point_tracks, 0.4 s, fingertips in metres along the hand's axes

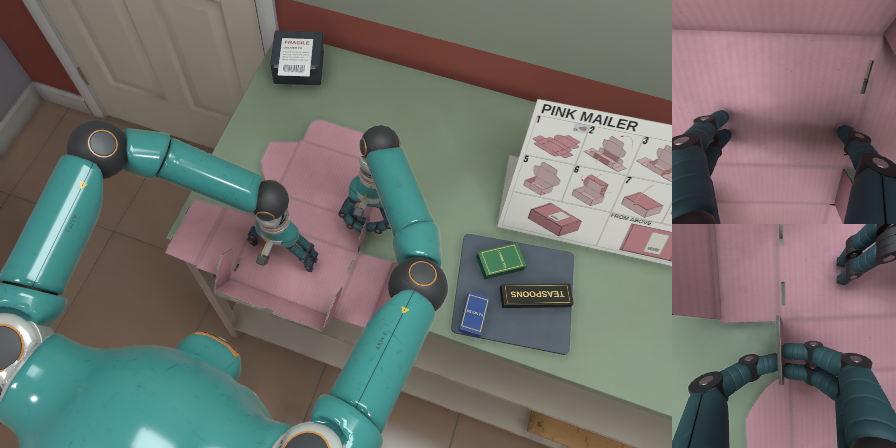R 60 9 1319, -9 66 74, -94 -31 16, 0, tips 0 -11 130, 12 6 131, -12 6 131. L -115 59 1328, 3 44 90, -92 -33 19, 120, tips 0 69 146, 12 -68 147, -12 -68 147. Base. Camera 1232, -2 -44 -90
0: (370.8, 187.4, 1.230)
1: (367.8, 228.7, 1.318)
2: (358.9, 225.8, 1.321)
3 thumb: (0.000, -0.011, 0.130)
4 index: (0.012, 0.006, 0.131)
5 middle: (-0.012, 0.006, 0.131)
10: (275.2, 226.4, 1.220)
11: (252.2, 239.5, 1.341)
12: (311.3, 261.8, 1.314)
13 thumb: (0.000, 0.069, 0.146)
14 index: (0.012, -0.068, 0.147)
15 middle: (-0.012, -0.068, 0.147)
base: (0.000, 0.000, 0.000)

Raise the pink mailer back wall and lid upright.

0: (364.1, 202.4, 1.196)
1: (366.5, 233.1, 1.299)
2: (357.5, 230.2, 1.302)
3 thumb: (0.000, -0.001, 0.123)
4 index: (0.012, -0.004, 0.126)
5 middle: (-0.012, -0.004, 0.126)
10: (278.2, 231.2, 1.233)
11: (255.5, 243.7, 1.350)
12: (307.8, 264.5, 1.333)
13 thumb: (0.000, 0.066, 0.147)
14 index: (0.012, -0.063, 0.148)
